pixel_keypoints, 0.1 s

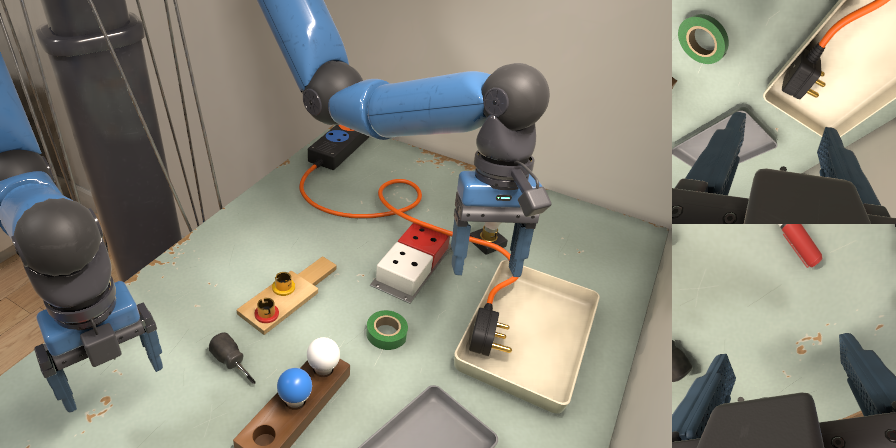R -273 186 688, -2 78 63, -83 34 -44, 94. L 201 52 751, -2 89 46, 100 3 -2, 66. Base. Camera 674, 2 -78 -63

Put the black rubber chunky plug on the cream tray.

R251626500 L657421494676549495612545495 B500500500
